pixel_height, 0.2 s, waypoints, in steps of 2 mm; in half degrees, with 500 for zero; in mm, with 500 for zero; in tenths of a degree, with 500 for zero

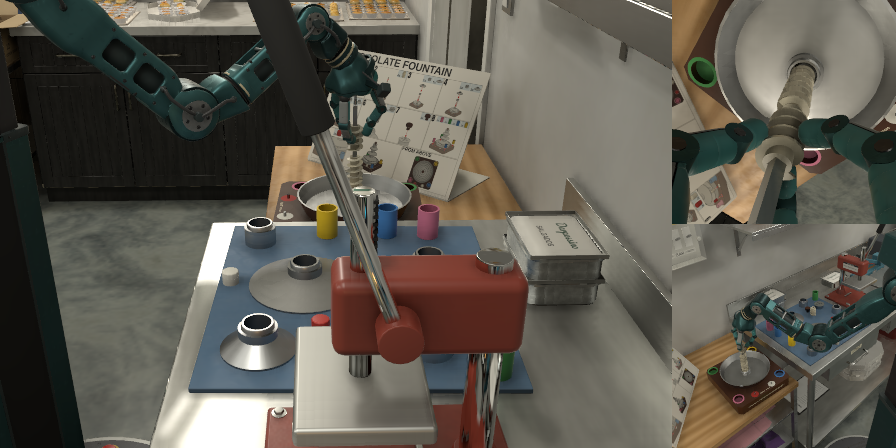R 37 463 1401, 8 98 20, -98 11 -15, 26, tips 0 -21 152, 18 10 152, -19 11 152. Base. Camera 1458, 0 43 90, 100 0 0

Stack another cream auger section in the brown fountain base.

R354136492500500500485t500508496i490494495m510491495 B500500500
